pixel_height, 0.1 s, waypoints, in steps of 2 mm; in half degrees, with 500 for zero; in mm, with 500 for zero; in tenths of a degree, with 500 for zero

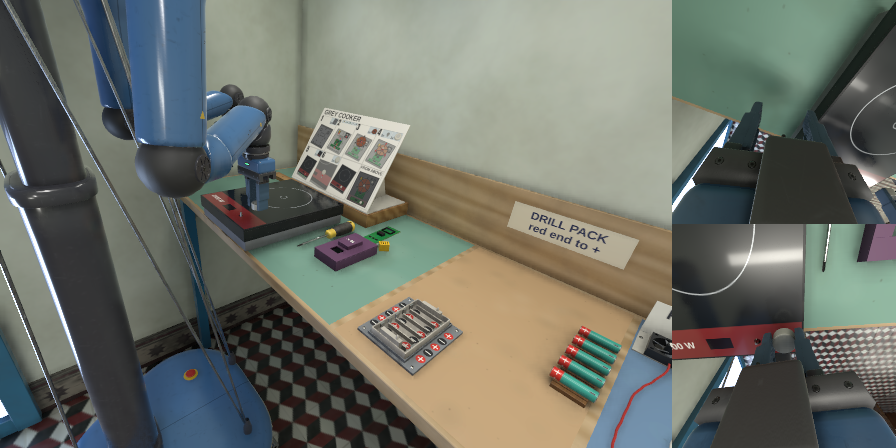R -181 325 782, 0 100 0, 74 0 -68, 30. L -324 323 1093, 0 100 0, 83 0 -56, 60. Base. Camera 1295, 3 43 90, 100 -7 0

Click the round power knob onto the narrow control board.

R245197485501483501475 L235165486 B500500500
